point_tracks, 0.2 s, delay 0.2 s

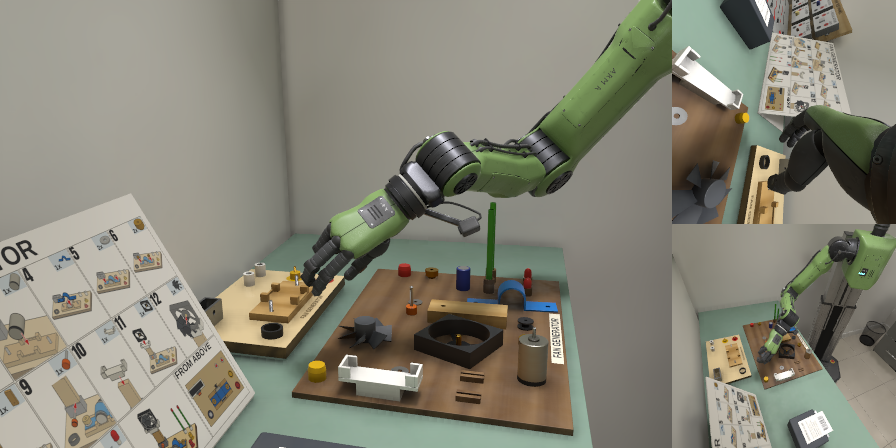R -3 75 876, -44 66 61, -71 16 -69, 54, tips 15 12 125, 23 81 125, 7 81 125, -10 40 67. Base. Camera 428, -3 -96 -27
0: (374.3, 220.3, 0.803)
1: (351.2, 271.2, 0.902)
2: (313.6, 282.7, 0.851)
3: (0.015, 0.012, 0.125)
4: (0.023, 0.081, 0.125)
5: (0.007, 0.081, 0.125)
6: (-0.010, 0.040, 0.067)
base: (0.000, 0.000, 0.000)

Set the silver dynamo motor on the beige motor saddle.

0: (413.9, 226.6, 0.805)
1: (365.5, 269.0, 0.899)
2: (340.9, 285.0, 0.836)
4: (0.023, 0.082, 0.125)
6: (-0.010, 0.040, 0.066)
